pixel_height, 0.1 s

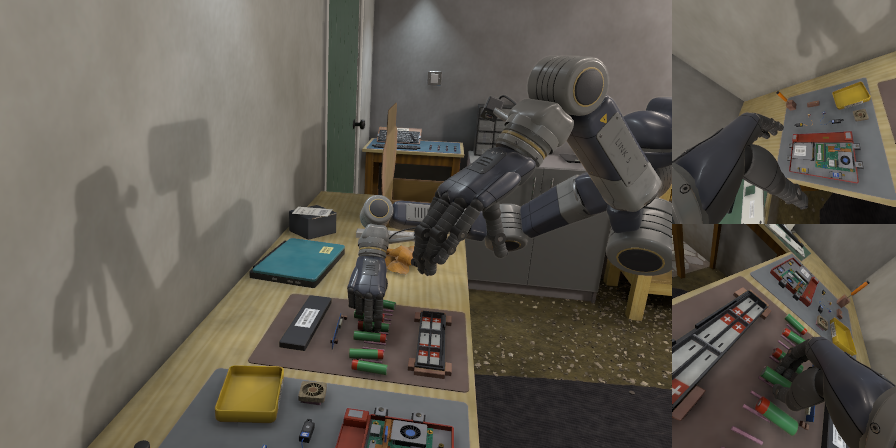R 92 553 1006, 0 100 0, -17 0 -99, 14, tips 15 33 124, 23 61 125, 6 61 125, -10 40 59, -21 40 54. L 163 245 627, 0 100 0, 94 0 35, 96, tips 15 12 123, 21 -106 124, 4 -106 125, -13 -107 122, -28 -104 102. Base. Camera 572, 1 32 95, 100 -2 0

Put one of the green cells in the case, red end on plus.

R374315034500501500487t501510497i499495498m500496498r500501498l500501498 L460253327500500500500 B500500500
